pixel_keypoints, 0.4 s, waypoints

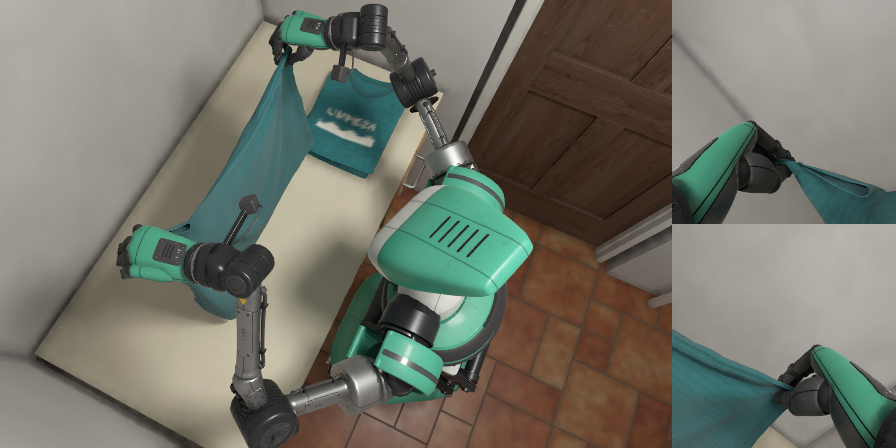R -108 -335 996, -40 21 89, -86 -42 -29, 0, tips 14 41 125, 21 53 126, 6 52 126, -12 47 121, -28 49 110. L -313 43 782, -59 17 79, 77 40 49, 0, tips 16 -47 122, 23 -55 127, 3 -47 125, -13 -47 122, -28 -49 109. Base. Camera 2187, 2 -35 -93

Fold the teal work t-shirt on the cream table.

R468185462445237462436229460t506539478i498477489m499488494r500500500l500501500 L325501495302537484289535481t503470482i495528486m502509494r500499500l500500500 B500500500
